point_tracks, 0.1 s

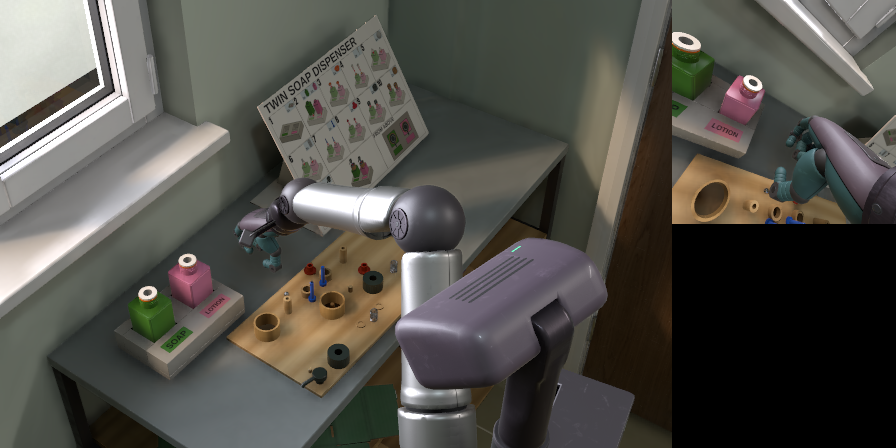R -141 68 1793, 1 74 67, -69 -48 54, 20, tips 17 23 107, 17 72 108, 6 44 74, -10 40 66, -21 39 60. Base. Camera 1354, -1 -74 -67
0: (254.2, 211.1, 1.713)
1: (265.7, 265.3, 1.783)
2: (251.6, 254.5, 1.804)
3: (0.017, 0.023, 0.107)
4: (0.017, 0.072, 0.108)
5: (0.006, 0.044, 0.074)
6: (-0.010, 0.040, 0.066)
7: (-0.021, 0.039, 0.060)
base: (0.000, 0.000, 0.000)

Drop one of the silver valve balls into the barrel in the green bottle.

0: (277.6, 226.7, 1.747)
1: (286.2, 277.7, 1.820)
2: (275.6, 270.2, 1.835)
3: (0.018, 0.034, 0.103)
4: (0.019, 0.061, 0.103)
5: (0.006, 0.044, 0.072)
6: (-0.010, 0.040, 0.064)
7: (-0.021, 0.039, 0.058)
